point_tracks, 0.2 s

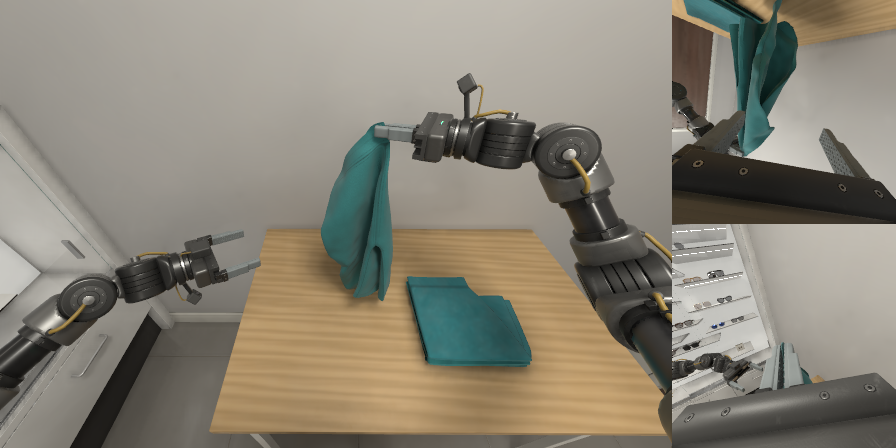R 90 -182 513, -90 -23 37, 43 -61 67, 4. L -214 57 630, 83 -26 50, -55 -55 63, 104. Base. Head 0 42. Camera 778, 0 -74 -67
0: (446.2, 136.3, 0.469)
1: (379.1, 131.7, 0.505)
2: (383.0, 127.1, 0.521)
10: (189.9, 263.7, 0.570)
11: (237.0, 232.2, 0.669)
12: (254.7, 263.7, 0.591)
base: (0.000, 0.000, 0.000)
head: (0.001, 0.733)

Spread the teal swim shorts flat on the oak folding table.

0: (449.7, 135.7, 0.472)
1: (381.9, 132.9, 0.500)
2: (384.0, 128.8, 0.514)
10: (191.0, 258.7, 0.571)
11: (240.4, 228.6, 0.665)
12: (254.9, 261.4, 0.584)
head: (-0.002, 0.735)
